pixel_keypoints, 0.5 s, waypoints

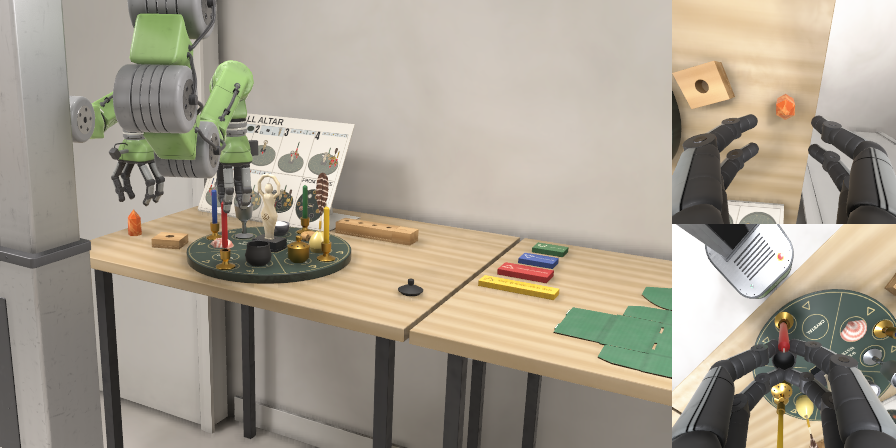R -215 -41 1664, -1 96 27, -34 -25 90, 7, tips 19 -11 146, 18 12 146, -18 6 145, -18 -6 145. L -497 -68 1984, -1 96 26, -89 -13 43, 60, tips 19 38 147, 18 -38 147, -18 -38 147, -18 38 147. Base. Camera 563, 1 -96 -27

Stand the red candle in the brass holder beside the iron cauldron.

R397394502399480504398476500t500508497i500489495m500493497r500507497 L301388500292455499315461501t500500500i500500500m500500500r500500500 B500500500
